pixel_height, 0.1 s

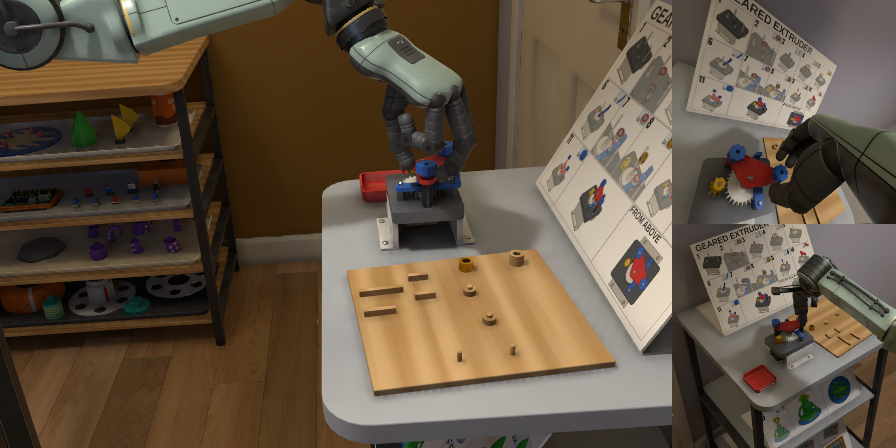R 87 359 866, 0 100 0, 84 0 -55, 34, tips 19 30 148, 31 83 150, 8 83 150, -13 48 80. Camera 483, -3 45 89, 100 7 0

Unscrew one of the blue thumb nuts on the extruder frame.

R426159125500530501499t500500500i500500500m500500500r500500500
